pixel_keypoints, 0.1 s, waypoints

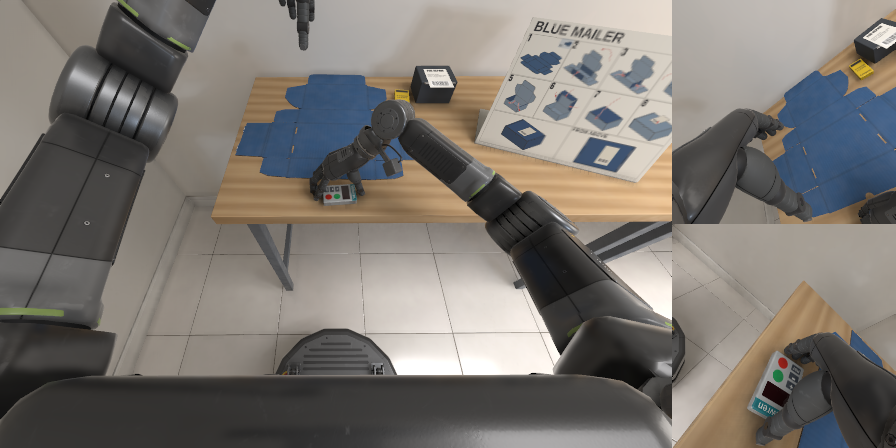R 8 -78 616, 0 53 85, -100 8 -5, 96, tips 15 -12 123, 21 106 124, 4 106 125, -13 107 122, -28 104 102. L -53 -343 418, 0 53 85, 0 85 -53, 96, tips 15 12 123, 21 -106 124, 4 -106 125, -13 -107 122, -28 -104 102. Base. Head 0 55. Camera 1355, 0 -53 -85

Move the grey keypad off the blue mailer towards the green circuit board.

R503399499522451498480456499t500506501i500493501m500493500r500493500l500498501 L459094500466226500471185500 B500500500 E496497
